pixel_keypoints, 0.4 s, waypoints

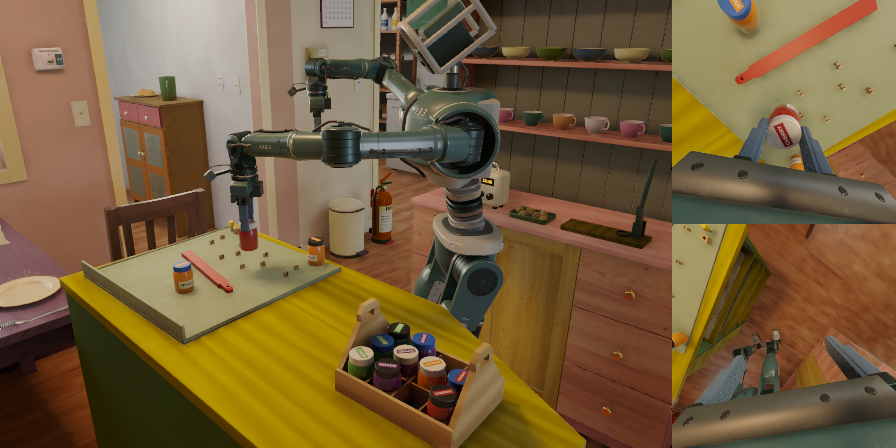R -60 -307 1777, 1 94 34, -2 -34 94, 110. L -231 -1 1382, 1 94 34, 8 -34 94, 42. Base. Camera 624, -1 -94 -34

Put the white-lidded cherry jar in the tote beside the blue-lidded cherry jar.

R480308500 L416408436423474436415484441 B500500500
